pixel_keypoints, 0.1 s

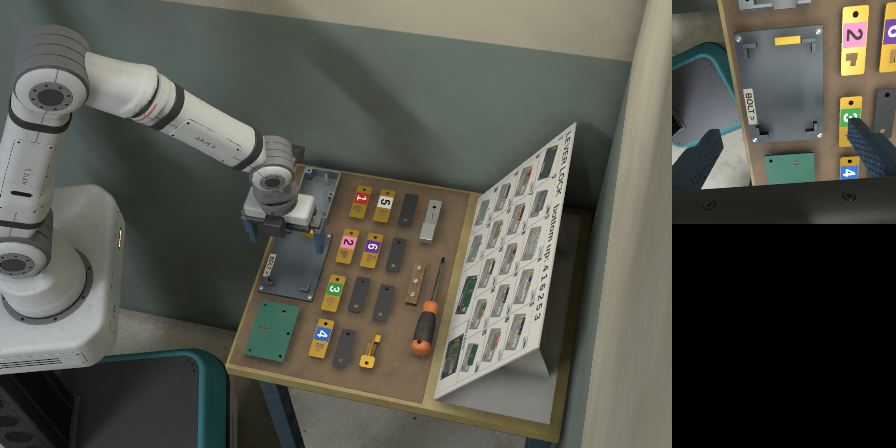R -86 28 1726, 7 55 83, 97 17 -20, 110. Base. Camera 1544, -8 -55 -83

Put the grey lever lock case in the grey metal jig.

R442471508417519507486538507
